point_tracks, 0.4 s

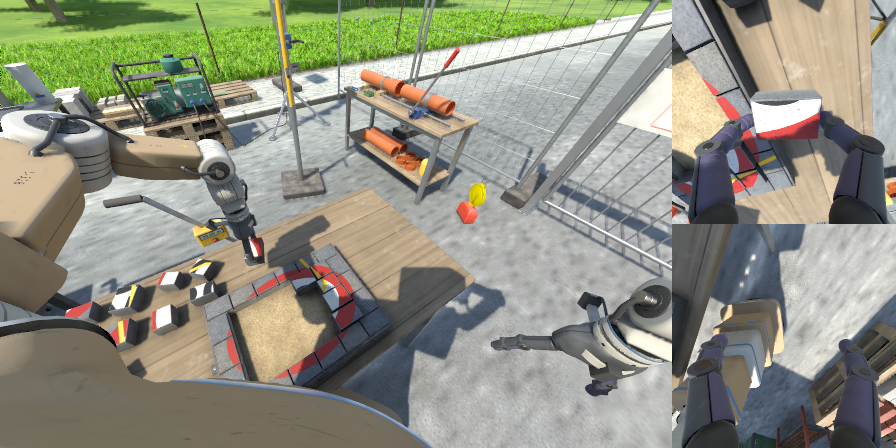R 380 259 411, 0 68 73, 88 35 -32, 126, tips 0 -74 146, 0 74 147. L -255 75 696, 0 67 74, -25 -71 65, 70, tips 0 47 146, 0 -40 147. Base. Camera 1484, 0 -68 -73
0: (600.0, 346.9, 0.323)
1: (498.6, 344.4, 0.434)
2: (593.4, 388.7, 0.387)
3: (0.000, -0.074, 0.146)
4: (0.000, 0.074, 0.147)
10: (240.3, 220.9, 0.607)
11: (252.3, 236.3, 0.726)
12: (252.6, 259.3, 0.667)
13: (0.000, 0.047, 0.146)
14: (0.000, -0.040, 0.147)
base: (0.000, 0.000, 0.000)

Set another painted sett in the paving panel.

0: (600.0, 346.8, 0.323)
1: (498.6, 344.2, 0.434)
2: (593.3, 388.5, 0.387)
10: (241.0, 231.9, 0.565)
11: (244.5, 253.1, 0.667)
12: (263.2, 264.8, 0.640)
13: (0.000, 0.032, 0.145)
14: (0.000, -0.018, 0.143)
